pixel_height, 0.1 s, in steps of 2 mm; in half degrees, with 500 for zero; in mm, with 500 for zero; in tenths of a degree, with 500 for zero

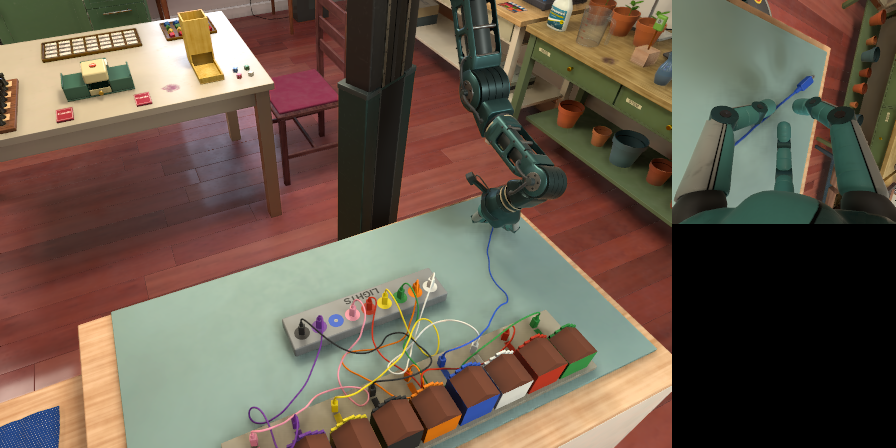R 394 811 861, 21 81 55, 95 -29 7, 25, tips 0 -20 153, 18 10 153, -18 10 152. Base. Camera 1708, 0 70 72, 100 0 0

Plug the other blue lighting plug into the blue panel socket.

R496208447515499494501t500499500i500500500m500500500 B500500500
